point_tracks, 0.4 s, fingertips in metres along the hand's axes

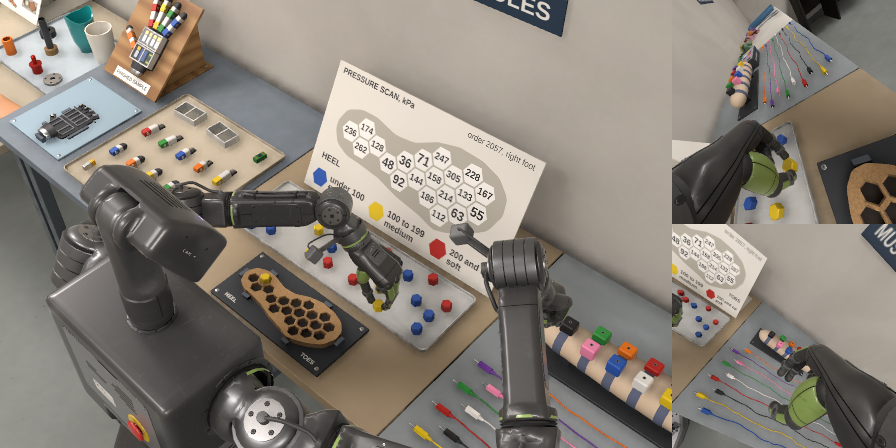R 271 154 1255, -11 77 63, 71 -38 59, 38, tips 15 21 124, 24 73 125, 6 73 125, -10 40 66, -21 39 59. L 84 154 1680, 4 70 71, -84 -37 41, 6, tips 15 -32 125, 16 -63 125, 7 -43 69, -10 -40 61, -21 -40 56. Base. Camera 1373, -4 -70 -71
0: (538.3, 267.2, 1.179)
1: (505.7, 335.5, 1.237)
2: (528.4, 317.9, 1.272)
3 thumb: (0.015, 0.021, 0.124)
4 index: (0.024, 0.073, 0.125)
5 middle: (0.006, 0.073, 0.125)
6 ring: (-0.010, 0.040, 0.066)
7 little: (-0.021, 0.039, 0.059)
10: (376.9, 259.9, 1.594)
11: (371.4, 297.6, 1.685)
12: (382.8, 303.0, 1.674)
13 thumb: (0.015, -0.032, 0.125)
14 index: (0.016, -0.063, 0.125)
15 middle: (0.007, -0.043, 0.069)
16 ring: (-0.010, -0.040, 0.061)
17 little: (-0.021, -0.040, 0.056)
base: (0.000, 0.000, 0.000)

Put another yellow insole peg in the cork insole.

0: (537.9, 267.0, 1.179)
1: (505.5, 335.3, 1.237)
2: (528.1, 317.7, 1.271)
4 index: (0.023, 0.074, 0.125)
6 ring: (-0.010, 0.040, 0.065)
10: (336.9, 265.0, 1.585)
11: (334.3, 304.1, 1.673)
12: (343.7, 306.8, 1.668)
13 thumb: (0.015, -0.037, 0.123)
14 index: (0.016, -0.057, 0.124)
16 ring: (-0.010, -0.041, 0.061)
